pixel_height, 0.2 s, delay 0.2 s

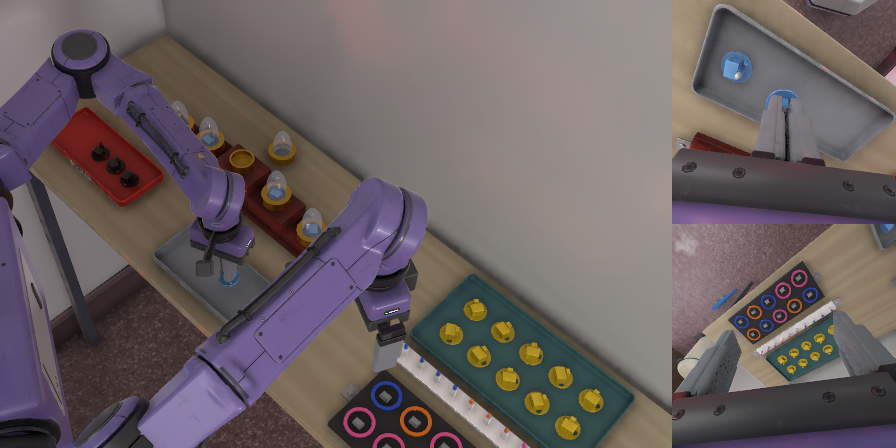R 80 908 533, 0 100 0, -34 0 94, 94. L -134 1244 833, 1 100 0, -92 0 38, 7. Base. Camera 1323, 4 80 60, 100 -5 0

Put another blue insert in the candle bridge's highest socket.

R367324415500500500500 L230209124500488500497 B500500500
